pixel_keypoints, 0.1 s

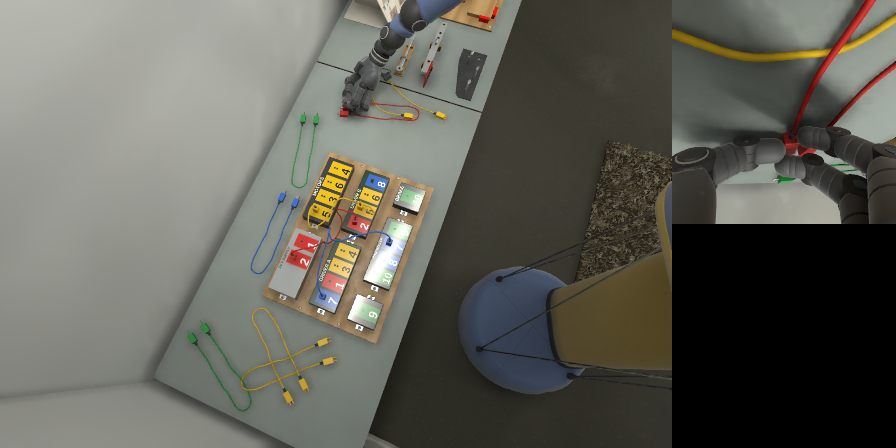R 37 -403 1344, -49 57 66, 24 82 -53, 0, tips 0 -10 157, 15 21 159, -15 2 157. Base. Camera 2005, -5 -32 -95

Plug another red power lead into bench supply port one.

R529278501509318501511324501t500514491i500482493m500492495 B500500500
